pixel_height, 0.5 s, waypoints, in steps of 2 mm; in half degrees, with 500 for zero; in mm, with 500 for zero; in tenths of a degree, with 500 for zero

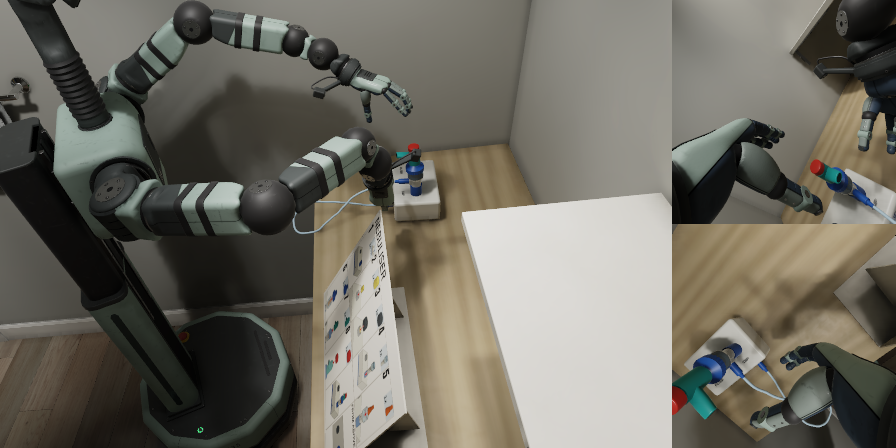R 29 774 899, 8 40 91, 0 92 -40, 70, tips 13 -2 105, 20 80 105, 6 81 105, -8 34 55. L 42 647 993, 32 93 -15, -85 36 39, 81, tips 13 10 103, 17 -88 105, 3 -90 105, -11 -90 102. Base. Camera 1755, -8 70 71, 99 12 0

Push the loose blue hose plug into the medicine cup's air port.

R367185497500499500501t500500500i500501500m500500500r500500499 L386114554t500500500i500499499m500500500r500500500 B500500500
